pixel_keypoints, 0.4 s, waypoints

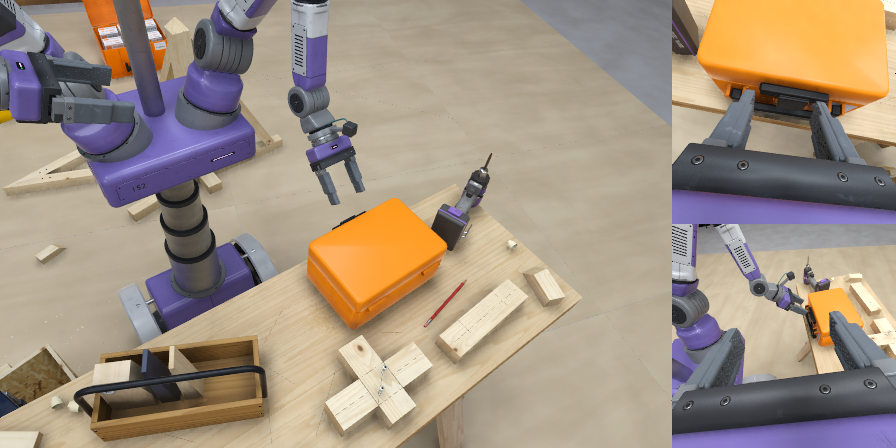R -314 -184 643, 74 -10 66, 55 65 -52, 94. L 24 -70 1042, 37 91 19, -79 42 -45, 62. Camera 905, 9 -63 -77

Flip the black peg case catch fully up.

R174290500265275500290335500 L480404537484485541512464539
